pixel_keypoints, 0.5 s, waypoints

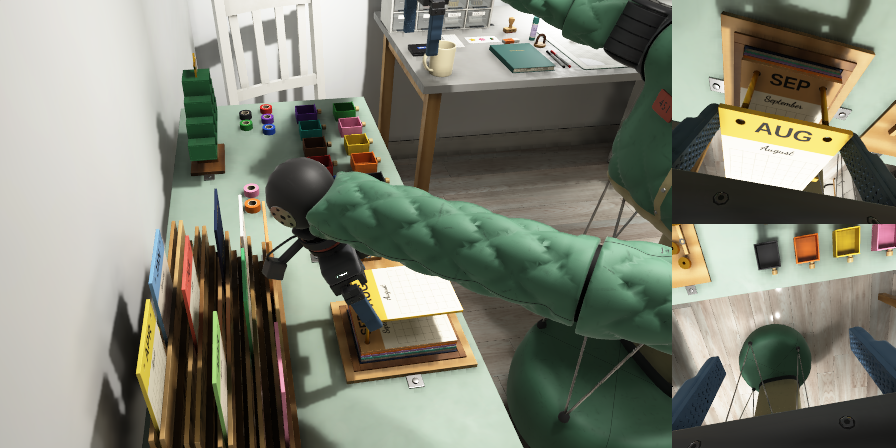R 156 -347 1034, -1 78 62, -24 -61 76, 110. L 42 101 820, 41 67 62, -17 -61 77, 104. Camera 684, 1 -78 -62

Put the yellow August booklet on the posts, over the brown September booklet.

R590128500595239500571202500 L495530508519567505536654511
